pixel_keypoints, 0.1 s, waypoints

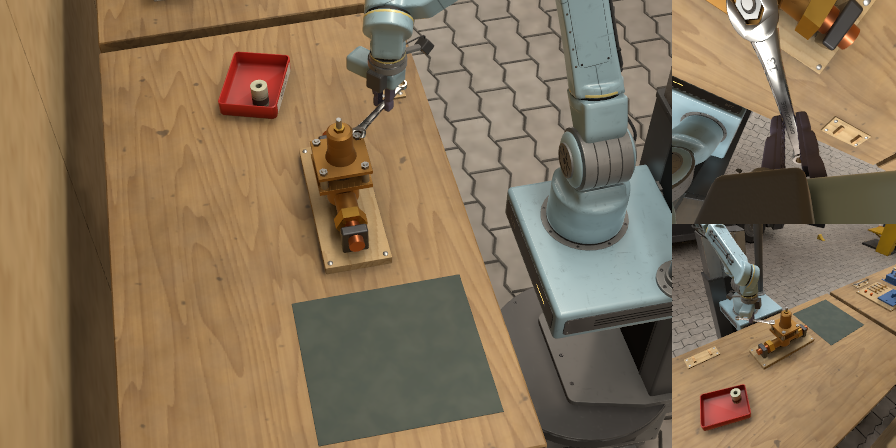R 92 -221 1909, 2 67 74, -80 -44 41, 12. Base. Camera 1480, -5 -64 -77

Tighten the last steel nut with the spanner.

R572276476570357479567345479 B500500500
